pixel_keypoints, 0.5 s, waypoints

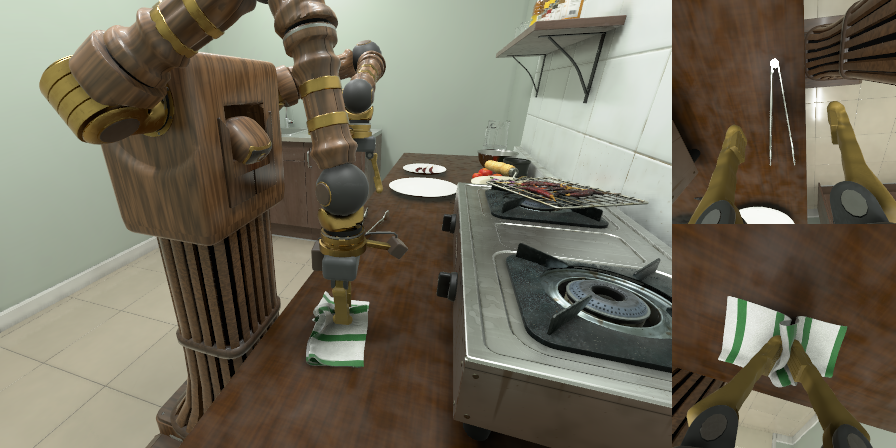R 12 144 515, 2 92 39, -16 39 -91, 3. L 49 -91 782, 0 95 31, -99 -5 15, 100. Camera 369, -1 -92 -39

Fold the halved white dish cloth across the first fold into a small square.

R506515485506611482505620490 L520369500
